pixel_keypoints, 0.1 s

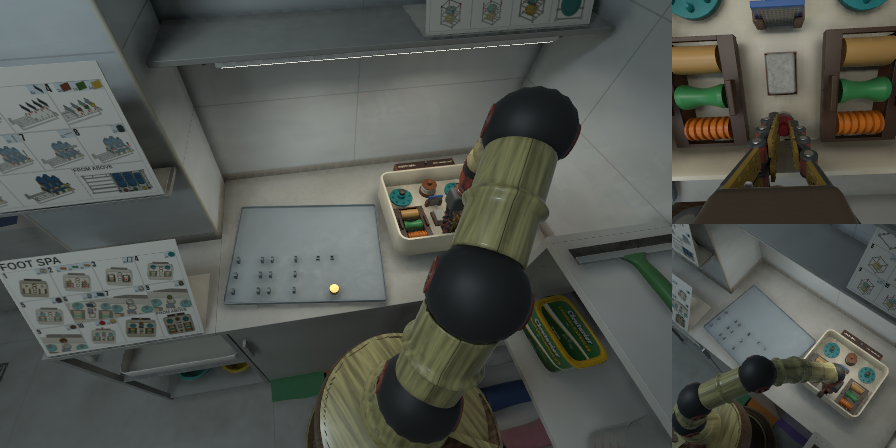R 374 14 1038, 0 59 81, 99 -12 9, 13. Base. Camera 1738, 0 -59 -81

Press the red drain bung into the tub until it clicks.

R622473507608508507614507506
